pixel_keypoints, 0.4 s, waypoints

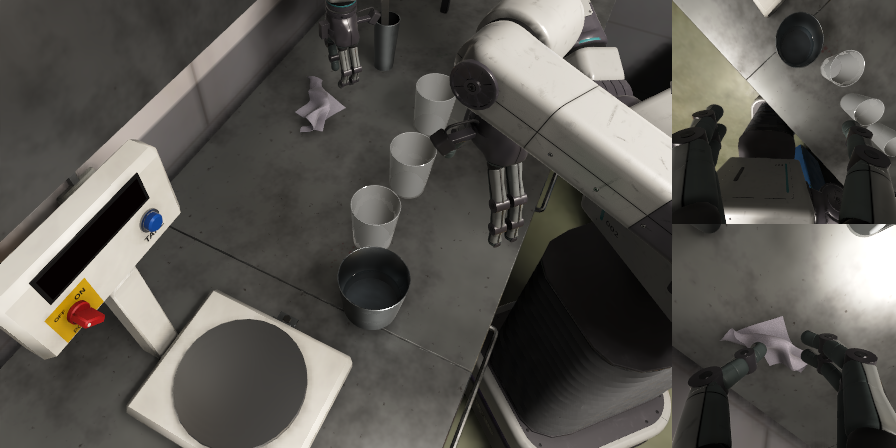R 11 -329 1132, 0 57 82, 43 74 -52, 38, tips 0 -28 145, 12 27 147, -12 27 147. L 181 -45 680, 0 57 82, -34 -77 54, 126, tips 0 75 145, 12 -74 147, -12 -74 147. Camera 854, 0 -57 -82

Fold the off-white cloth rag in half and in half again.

R500205513493264513506290510t500500500i500500500m500500500 L660346500612388500666512500
